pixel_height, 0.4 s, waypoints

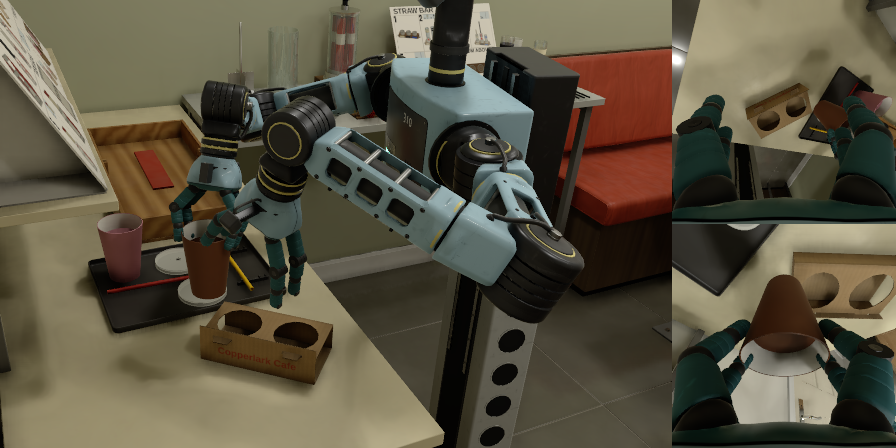R -181 577 1032, -9 93 -36, 97 1 -24, 63, tips 19 -39 131, 19 40 131, -19 44 131, -19 -42 131. L -89 498 825, -28 94 20, -76 -35 55, 112, tips 19 65 131, 19 -66 132, -19 -66 131, -19 66 131. Base. Camera 769, 2 47 88, 100 -5 0

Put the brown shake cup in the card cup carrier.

R237241198500460499485t500511499i500482498m500480499r500518499 L250261272i500500500m500500501r500500501 B500500500
